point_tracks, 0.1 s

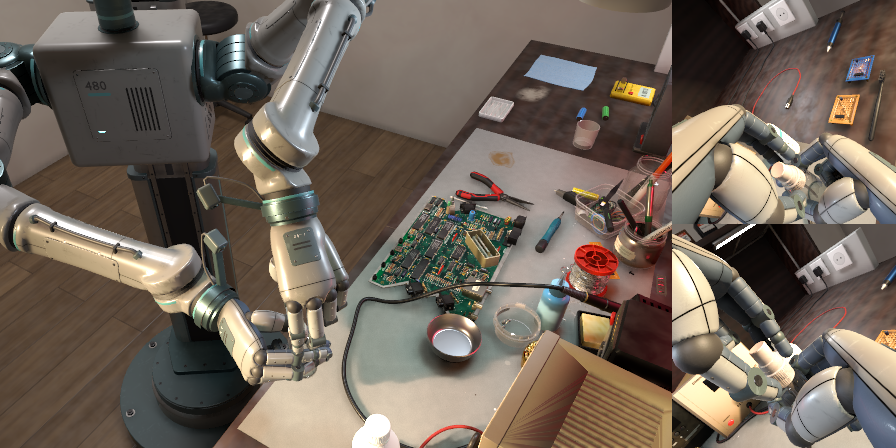R -19 158 714, 97 14 17, 4 65 -76, 0, tips 15 39 120, 23 57 121, 7 51 121, -8 29 63, -17 31 56. L -45 125 687, 0 76 65, -34 -61 72, 32, tips 15 -24 122, 23 -71 123, 6 -71 123, -9 -32 78, -18 -32 70. Camera 694, 0 -76 -65
0: (223.0, 338.7, 0.693)
1: (319.7, 342.7, 0.721)
2: (320.0, 355.8, 0.706)
3: (0.015, 0.039, 0.120)
4: (0.023, 0.057, 0.121)
5: (0.007, 0.051, 0.121)
6: (-0.008, 0.029, 0.063)
7: (-0.017, 0.031, 0.056)
10: (293.2, 254.4, 0.609)
11: (291.7, 311.3, 0.705)
12: (304.5, 343.5, 0.668)
13: (0.015, -0.024, 0.122)
14: (0.023, -0.071, 0.123)
15: (0.006, -0.071, 0.123)
16: (-0.009, -0.032, 0.078)
17: (-0.018, -0.032, 0.070)

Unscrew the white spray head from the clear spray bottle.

0: (221.8, 338.8, 0.692)
1: (318.7, 342.7, 0.721)
2: (319.0, 355.8, 0.706)
3: (0.017, 0.054, 0.115)
4: (0.022, 0.048, 0.118)
5: (0.006, 0.044, 0.118)
7: (-0.017, 0.031, 0.057)
10: (293.3, 255.0, 0.608)
11: (291.2, 311.7, 0.704)
12: (303.5, 344.1, 0.667)
14: (0.024, -0.071, 0.123)
17: (-0.018, -0.033, 0.071)
